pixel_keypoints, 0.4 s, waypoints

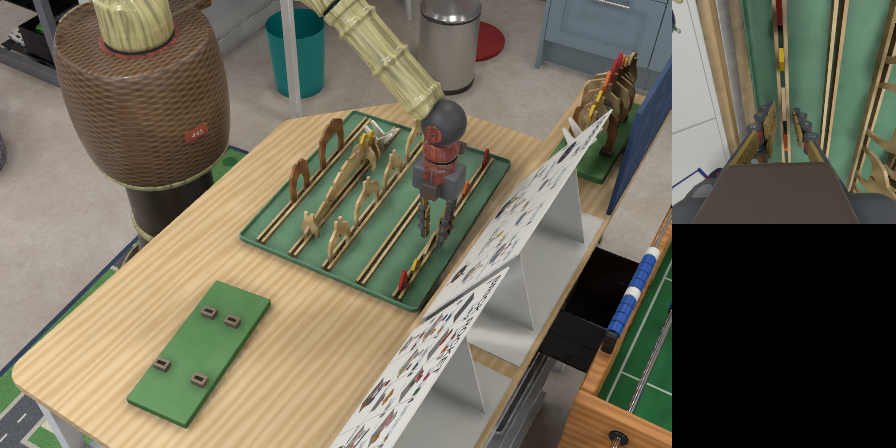R 200 15 1566, 3 70 71, -86 -34 37, 26. Base. Camera 1171, -3 -71 -71

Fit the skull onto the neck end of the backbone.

R600445500601512503592508497 B500499500
